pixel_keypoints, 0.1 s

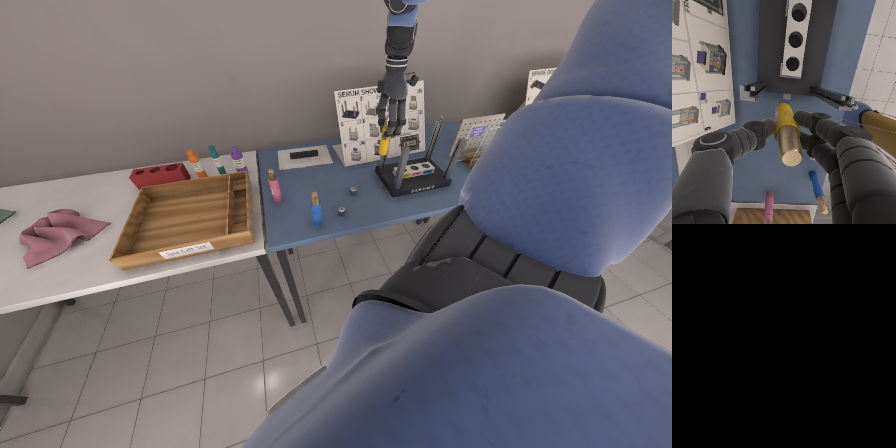R 175 -325 776, 1 69 73, 32 69 -65, 20, tips 0 -21 176, 15 21 178, -15 21 177. Base. Head -47 48. Camera 593, 0 -66 -75

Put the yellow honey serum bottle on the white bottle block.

R570299497561355489565359501t500520492i500485494m500484494 B500500500
